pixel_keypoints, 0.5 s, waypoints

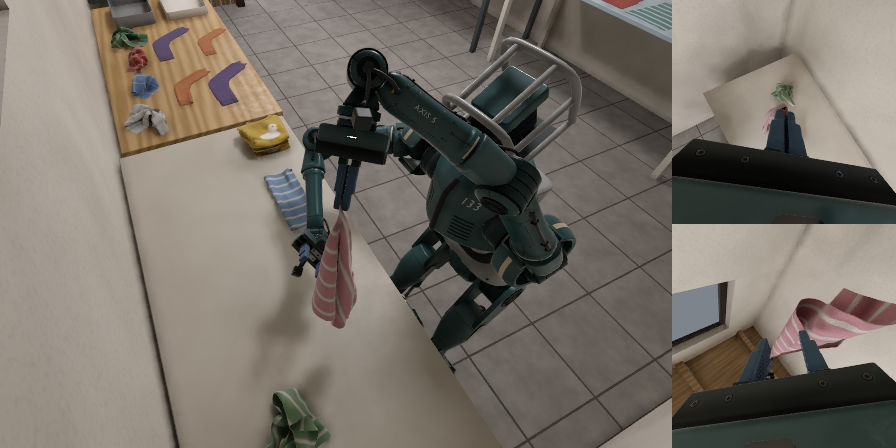R -56 96 923, 0 26 -96, 67 71 20, 41. L 10 -36 665, -18 96 19, -96 -21 17, 2. Base. Camera 1879, 1 -64 -77

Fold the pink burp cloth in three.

R470542494467546491482577494 L519358500500465499511469500
